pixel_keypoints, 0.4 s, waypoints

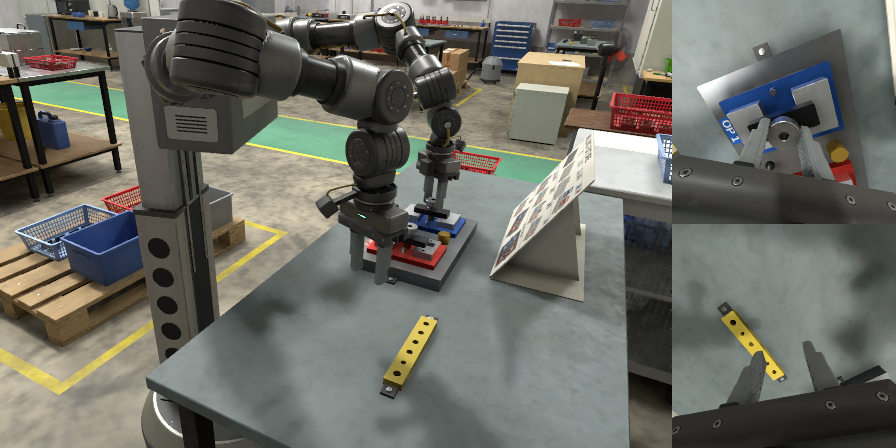R 55 77 809, -3 90 44, -67 -35 66, 46. L 249 -59 1235, -3 90 44, 48 40 -78, 35. Base. Camera 1422, 3 -90 -44

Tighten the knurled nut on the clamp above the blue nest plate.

R536469501 L601396500594466511596462490 B500500500
